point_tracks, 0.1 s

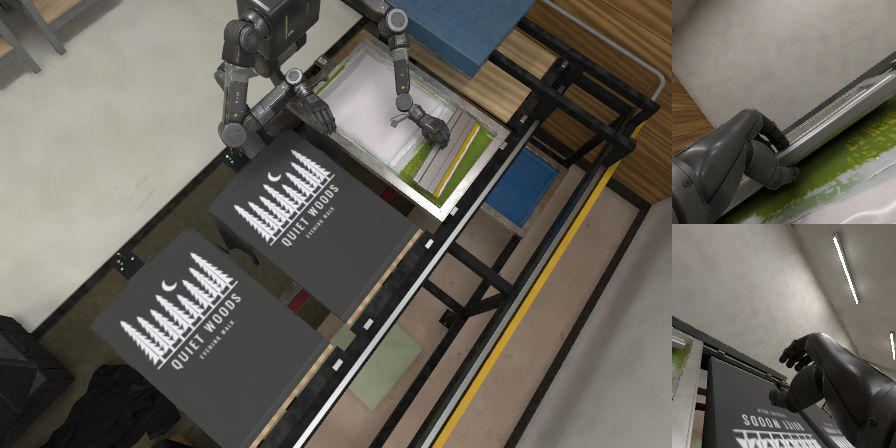R -24 -342 1592, 36 87 35, 37 21 -91, 44, tips 15 17 124, 21 77 125, 4 76 126, -13 77 121, -28 79 109. L 413 -311 1763, 47 70 53, -57 -22 79, 32, tips 15 -15 125, 17 -62 125, 4 -61 125, -13 -58 121, -27 -55 109. Base. Camera 1568, 9 -32 -94
0: (316.0, 96.5, 1.550)
1: (325.4, 128.3, 1.621)
2: (331.7, 128.6, 1.563)
3: (0.015, 0.017, 0.124)
4: (0.021, 0.077, 0.125)
5: (0.004, 0.076, 0.126)
6: (-0.013, 0.077, 0.121)
7: (-0.028, 0.079, 0.109)
10: (427.3, 120.7, 1.699)
11: (433.2, 144.9, 1.784)
12: (443.0, 145.9, 1.742)
13: (0.015, -0.015, 0.125)
14: (0.017, -0.062, 0.125)
15: (0.004, -0.061, 0.125)
16: (-0.013, -0.058, 0.121)
17: (-0.027, -0.055, 0.109)
base: (0.000, 0.000, 0.000)

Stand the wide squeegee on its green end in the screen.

0: (316.0, 96.4, 1.550)
1: (325.3, 128.3, 1.621)
2: (331.6, 128.5, 1.563)
4: (0.021, 0.076, 0.125)
5: (0.004, 0.076, 0.125)
7: (-0.027, 0.079, 0.109)
10: (426.2, 120.3, 1.703)
11: (431.5, 144.4, 1.790)
12: (442.0, 145.7, 1.746)
13: (0.015, -0.016, 0.124)
14: (0.017, -0.070, 0.125)
15: (0.004, -0.069, 0.125)
16: (-0.013, -0.066, 0.121)
17: (-0.028, -0.064, 0.109)
